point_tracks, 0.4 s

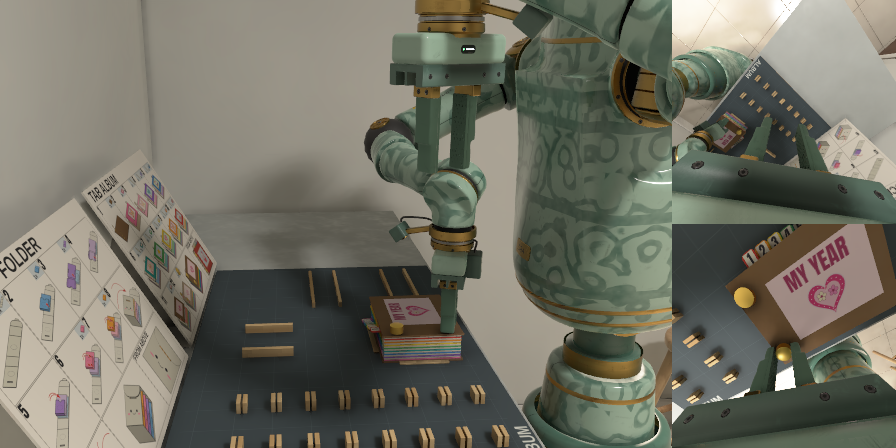R 174 149 1024, 0 96 27, 25 -26 93, 20. L 109 -66 668, -1 96 27, -81 15 -56, 34. Base. Camera 1266, 0 -96 -26
0: (450.9, 245.5, 0.992)
1: (446.3, 325.0, 1.006)
2: (448.8, 314.7, 1.043)
10: (449.5, 33.2, 0.636)
11: (423.3, 159.9, 0.653)
12: (462.0, 154.8, 0.684)
base: (0.000, 0.000, 0.000)

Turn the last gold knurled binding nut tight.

0: (450.3, 245.7, 0.992)
1: (455.2, 327.2, 0.998)
2: (439.5, 313.4, 1.050)
10: (449.4, 33.3, 0.636)
11: (423.1, 159.9, 0.653)
12: (461.9, 154.8, 0.684)
base: (0.000, 0.000, -0.001)
